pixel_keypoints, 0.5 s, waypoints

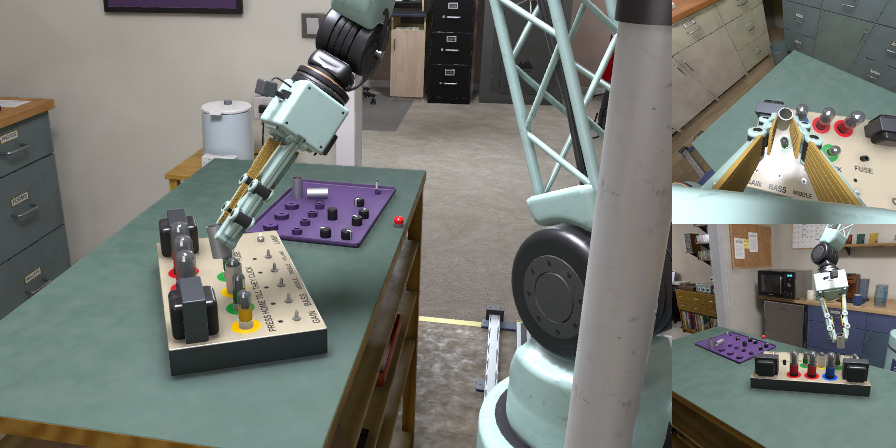R -159 6 1116, -55 84 -2, -33 -19 92, 25. Base. Camera 595, -1 -93 -37

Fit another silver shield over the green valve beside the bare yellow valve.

R459425518415522524410515502 B500500500
